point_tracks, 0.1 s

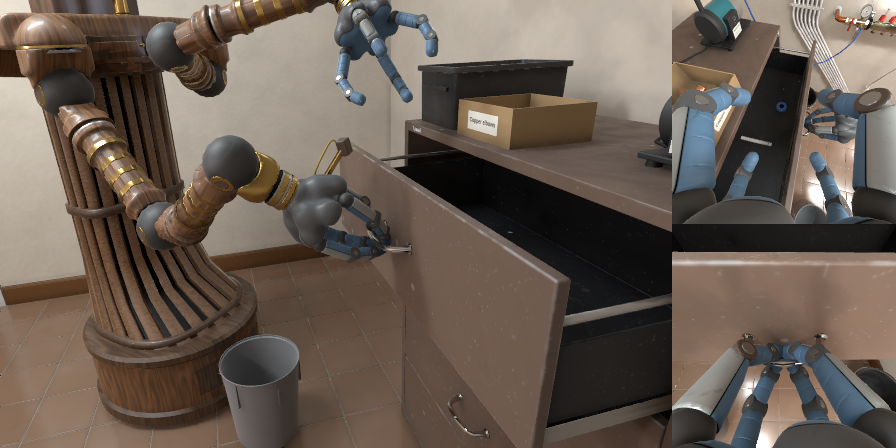R 74 31 775, 82 43 38, -19 83 -52, 2, tips 0 -12 178, 8 -1 178, 2 9 178, -7 -1 178. L 106 -276 822, 37 82 -44, -43 -27 -86, 130, tips 0 75 179, 74 0 179, 0 -74 179, -74 0 179. Camera 1130, -4 -93 -37
0: (320.2, 210.2, 0.729)
1: (378.9, 235.4, 0.780)
2: (377.1, 246.2, 0.769)
3: (0.000, -0.012, 0.178)
4: (0.008, -0.001, 0.178)
5: (0.002, 0.009, 0.178)
6: (-0.007, -0.001, 0.178)
10: (366.7, 30.9, 0.875)
11: (378.7, 47.4, 0.757)
12: (404.8, 93.5, 0.887)
13: (0.000, 0.075, 0.179)
14: (0.074, 0.000, 0.179)
15: (0.000, -0.074, 0.179)
16: (-0.074, 0.000, 0.179)

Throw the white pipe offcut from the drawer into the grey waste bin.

0: (291.5, 213.9, 0.716)
1: (352.8, 239.6, 0.768)
2: (350.8, 249.7, 0.758)
3: (0.000, 0.012, 0.161)
4: (-0.027, 0.000, 0.149)
5: (0.000, -0.027, 0.150)
6: (0.030, 0.000, 0.148)
10: (366.6, 30.8, 0.875)
11: (378.5, 47.4, 0.758)
12: (404.6, 93.4, 0.886)
14: (0.075, 0.000, 0.179)
15: (0.000, -0.075, 0.179)
16: (-0.075, 0.000, 0.179)
